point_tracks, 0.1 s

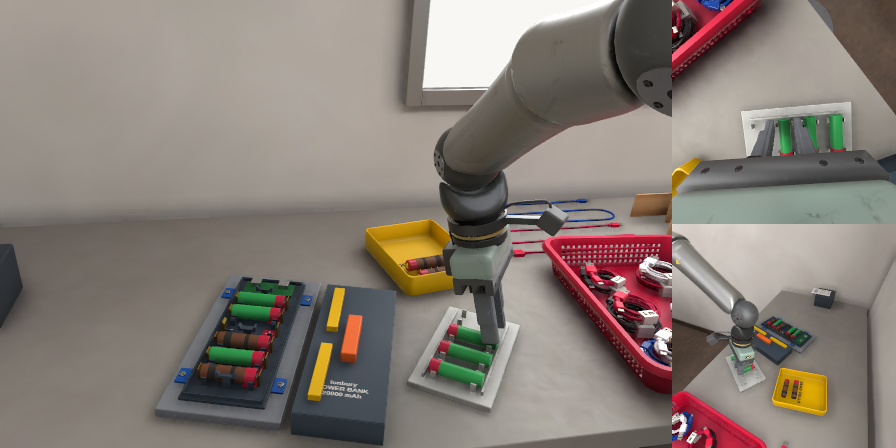R 198 128 758, 21 92 32, -43 38 -81, 26. Camera 1301, 3 -90 -43
0: (479.4, 237.8, 0.719)
1: (496.1, 315.6, 0.777)
2: (487.9, 334.9, 0.739)

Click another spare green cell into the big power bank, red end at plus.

0: (478.0, 245.1, 0.724)
1: (495.0, 322.0, 0.781)
2: (486.7, 341.5, 0.743)
